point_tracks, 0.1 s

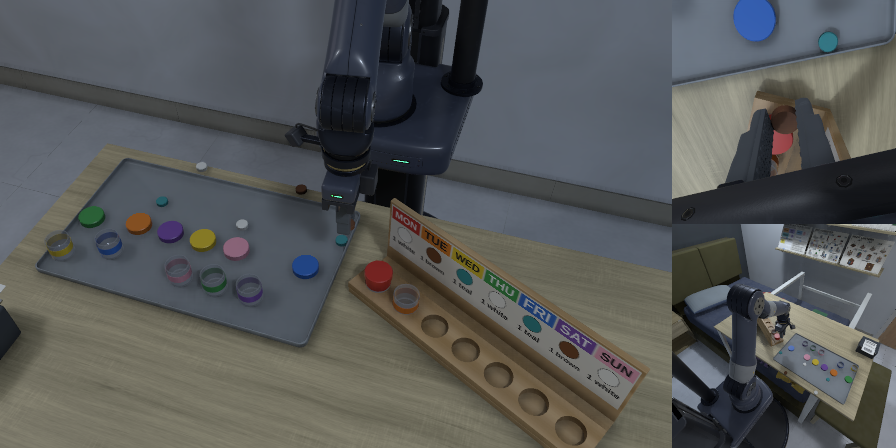R 16 -6 1012, 1 68 73, 23 -71 66, 21. Base. Camera 871, -1 -68 -74
0: (345.0, 161.8, 0.924)
1: (342.0, 228.5, 0.999)
2: (347.8, 209.9, 1.026)
base: (0.000, 0.000, 0.000)

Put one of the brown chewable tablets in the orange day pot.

0: (361.5, 173.4, 0.908)
1: (360.1, 239.5, 0.984)
2: (361.3, 221.5, 1.009)
